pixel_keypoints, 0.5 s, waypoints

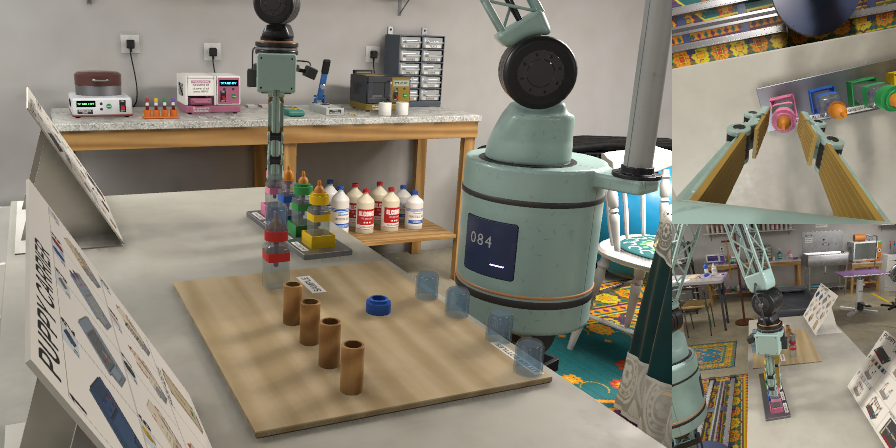R -132 -126 1573, -4 96 27, 8 27 -96, 46. Base. Camera 418, 3 -96 -26

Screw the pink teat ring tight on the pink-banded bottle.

R439330500432408497447416504 B500500500
